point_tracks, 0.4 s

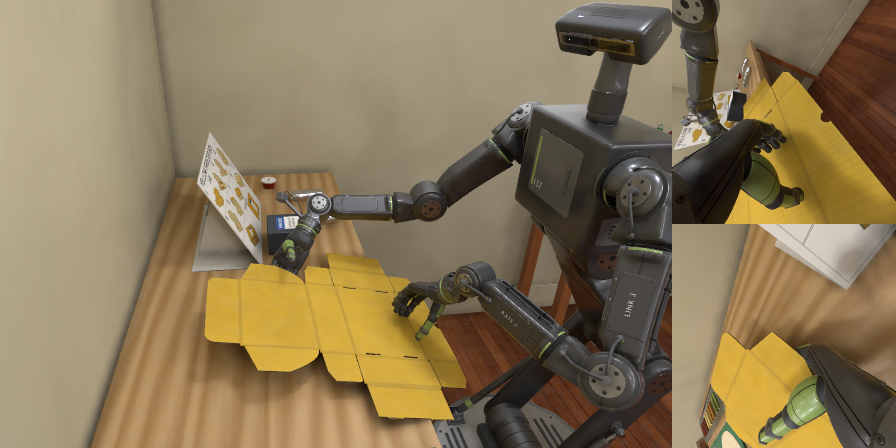R -140 123 1222, -12 55 -83, -57 64 51, 96, tips 15 -12 123, 21 106 124, 4 106 125, -13 107 122, -28 104 102. L 180 233 1166, -46 83 30, 24 44 -86, 71, tips 15 -5 124, 21 -92 126, 4 -89 125, -12 -90 122, -27 -91 108. Base. Camera 1565, 2 -88 -47
0: (287.4, 244.5, 1.322)
1: (290.4, 258.8, 1.193)
2: (266.1, 286.8, 1.252)
3: (0.015, -0.012, 0.123)
4: (0.021, 0.106, 0.124)
5: (0.004, 0.106, 0.125)
6: (-0.013, 0.107, 0.122)
7: (-0.028, 0.104, 0.102)
10: (438.8, 281.5, 1.130)
11: (419.3, 334.7, 1.127)
12: (404.9, 310.8, 1.205)
13: (0.015, -0.005, 0.124)
14: (0.021, -0.092, 0.126)
15: (0.004, -0.089, 0.125)
16: (-0.012, -0.090, 0.122)
17: (-0.027, -0.091, 0.108)
base: (0.000, 0.000, 0.000)

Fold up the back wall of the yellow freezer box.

0: (287.5, 244.1, 1.321)
1: (290.5, 258.4, 1.192)
2: (266.1, 286.4, 1.251)
10: (440.1, 275.4, 1.133)
11: (412.7, 325.7, 1.121)
12: (398.4, 299.2, 1.205)
13: (0.015, -0.001, 0.124)
14: (0.021, -0.094, 0.125)
15: (0.004, -0.093, 0.126)
16: (-0.012, -0.094, 0.122)
17: (-0.027, -0.094, 0.107)
